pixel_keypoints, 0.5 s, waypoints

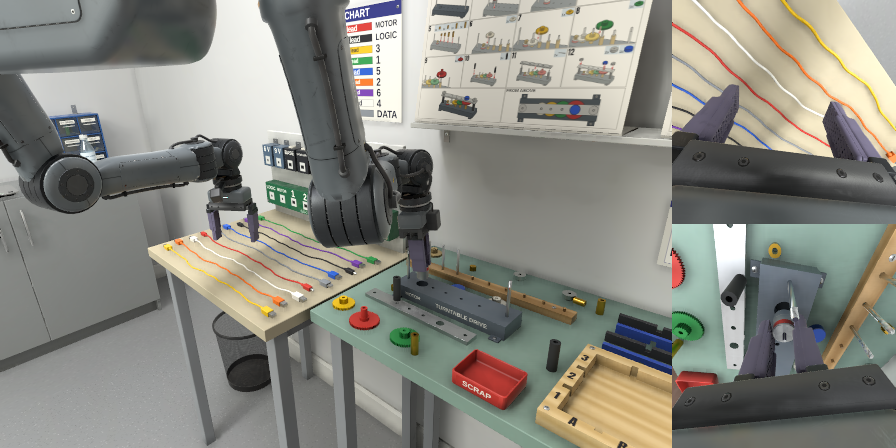R 182 82 899, 16 94 29, 45 -34 83, 23. L -254 28 1067, 5 94 35, -97 -4 25, 94. Base. Camera 1261, -5 -94 -35

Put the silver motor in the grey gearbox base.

R578483506583565516586559495 L393447500380514500420517500 B500500500
